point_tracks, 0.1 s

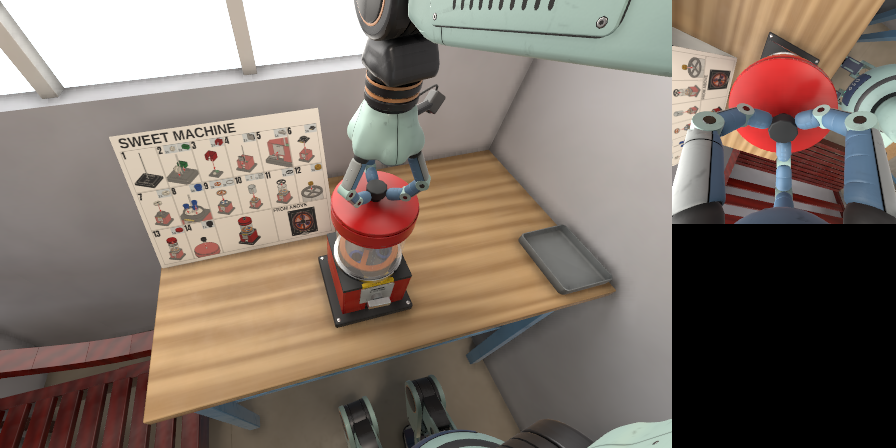R 60 -46 447, 0 62 79, 18 78 -61, 29, tips 0 -23 133, 19 11 133, -19 11 133. Base. Camera 619, 0 -62 -79
0: (386.1, 122.0, 0.353)
1: (371.1, 181.3, 0.462)
2: (379.5, 204.6, 0.432)
3: (0.000, -0.023, 0.133)
4: (0.019, 0.011, 0.133)
5: (-0.019, 0.011, 0.133)
base: (0.000, 0.000, 0.000)

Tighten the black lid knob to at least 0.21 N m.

0: (385.9, 122.3, 0.353)
1: (370.5, 182.0, 0.461)
2: (379.7, 204.4, 0.433)
3: (0.000, -0.025, 0.133)
4: (0.018, 0.011, 0.132)
5: (-0.016, 0.010, 0.133)
